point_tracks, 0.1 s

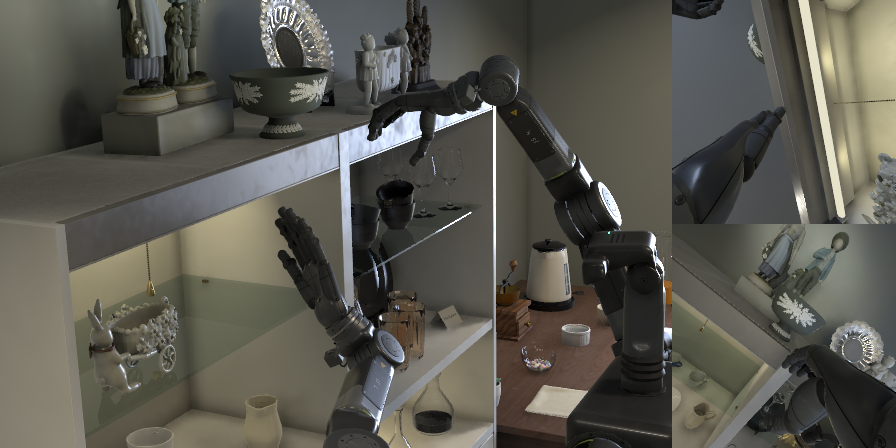R 106 -139 2015, -43 82 38, -83 -52 21, 73, tips 15 4 124, 21 92 125, 4 92 125, -12 92 122, -27 93 108. L -113 78 1753, -90 -22 -38, -6 92 -38, 30, tips 58 -103 74, 27 -143 97, 5 -154 102, -17 -145 98, -40 -123 85. Camera 2008, -4 -97 -24
0: (424.3, 87.8, 1.969)
1: (415.6, 158.8, 2.005)
2: (372.4, 132.6, 2.025)
3: (0.015, 0.004, 0.124)
4: (0.021, 0.092, 0.125)
5: (0.004, 0.092, 0.125)
6: (-0.012, 0.092, 0.122)
7: (-0.027, 0.093, 0.108)
10: (332.0, 287.8, 1.798)
11: (261.5, 287.8, 1.743)
12: (264.3, 257.7, 1.763)
13: (0.058, -0.103, 0.074)
14: (0.027, -0.143, 0.097)
15: (0.005, -0.154, 0.102)
16: (-0.017, -0.145, 0.098)
17: (-0.040, -0.123, 0.085)

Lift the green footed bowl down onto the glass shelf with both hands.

0: (426.8, 80.4, 1.955)
1: (408.2, 150.0, 1.995)
2: (367.4, 117.1, 2.007)
3: (0.015, 0.001, 0.125)
7: (-0.028, 0.094, 0.108)
10: (337.1, 275.0, 1.815)
11: (273.2, 258.2, 1.750)
12: (277.9, 232.2, 1.779)
13: (0.056, -0.104, 0.074)
15: (0.005, -0.153, 0.102)
